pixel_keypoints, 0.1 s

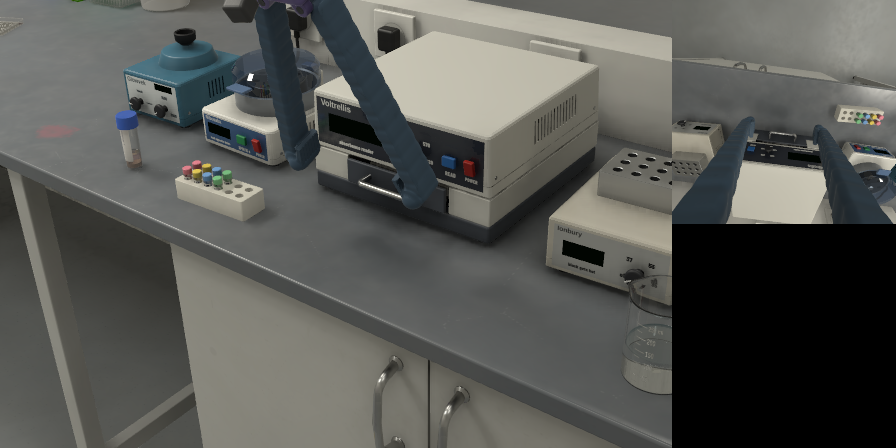R 27 -67 1145, 28 66 70, -77 -28 57, 151. Camera 621, -5 -86 -50

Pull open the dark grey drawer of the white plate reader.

R496308504581444505471392504
